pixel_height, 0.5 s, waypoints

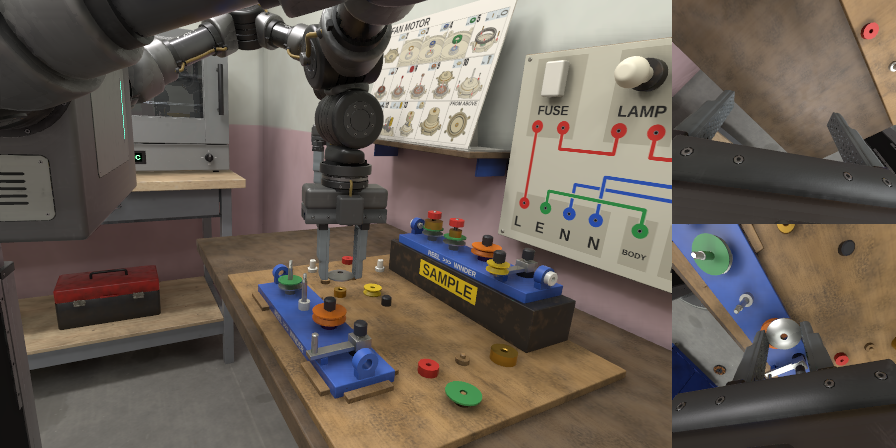R 17 212 549, 1 100 0, 98 0 21, 38. L -10 141 991, 0 100 0, -40 0 -92, 110. Camera 316, 1 26 97, 100 -5 0

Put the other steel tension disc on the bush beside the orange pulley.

R304263101500500501490 L328174175
